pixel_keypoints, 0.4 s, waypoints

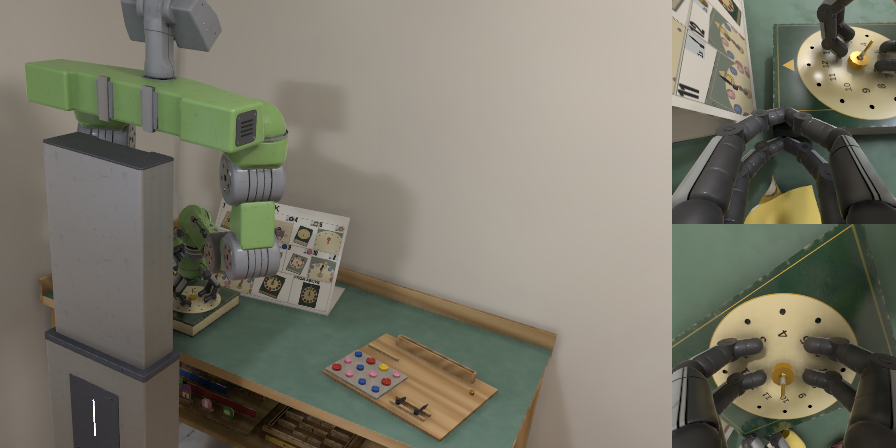R -406 224 1951, -10 92 37, -82 14 -56, 36, tips 19 -26 131, 18 26 130, -18 26 131, -18 -26 131. L -454 164 2088, 56 83 -3, -48 29 -83, 0, tips 19 4 146, 18 -5 145, -18 -5 146, -18 4 146. Base. Camera 1816, 9 -92 -37

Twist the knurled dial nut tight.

R363555507364605510361617504t500500500i500500500m500501501r500499499 L331532500350582500355578500t500471480i500538471m500539470r500461470 B500500500
